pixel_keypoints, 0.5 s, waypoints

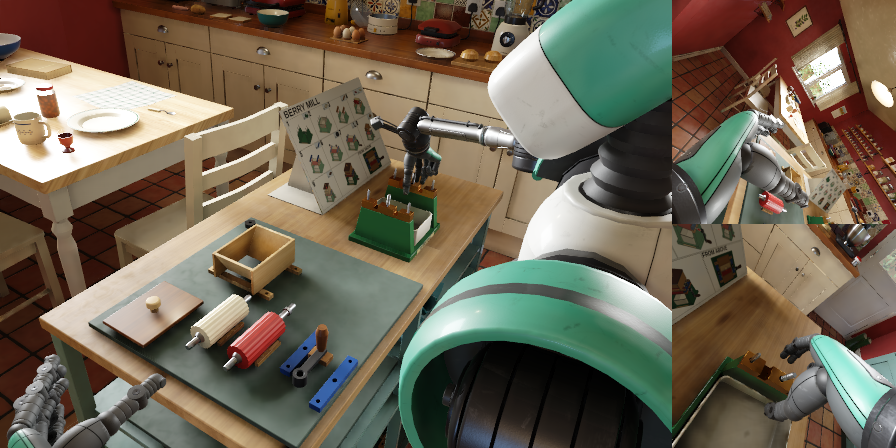R 204 -105 1375, -7 86 50, 53 -39 75, 70, tips 15 4 125, 23 89 125, 6 89 125, -10 40 66, -22 39 60. L -235 153 521, 23 -56 79, 97 7 -23, 96, tips 15 12 123, 21 -106 124, 4 -106 125, -13 -107 122, -28 -104 102. Base. Camera 738, 5 -85 -52

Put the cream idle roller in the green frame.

R588341471t500500500i500500500m500500500r500499501l500500500 L180881500 B500500500
